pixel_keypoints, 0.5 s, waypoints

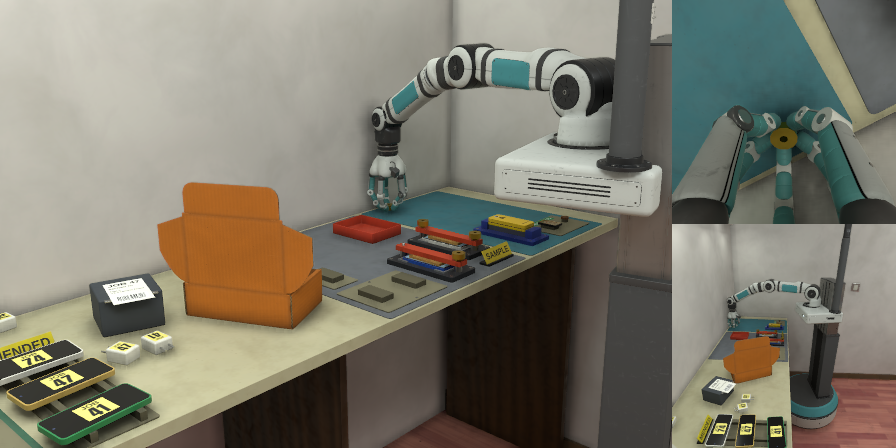R 152 -55 2212, 3 96 28, -69 -18 70, 23, tips 0 -19 146, 18 -6 146, 11 16 146, -12 16 146, -19 -6 146. Base. Camera 600, -3 -96 -28

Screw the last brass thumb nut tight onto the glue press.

R552374476557437479548436473t500512494i484506490m490484489r510486491l518505490 B500500500
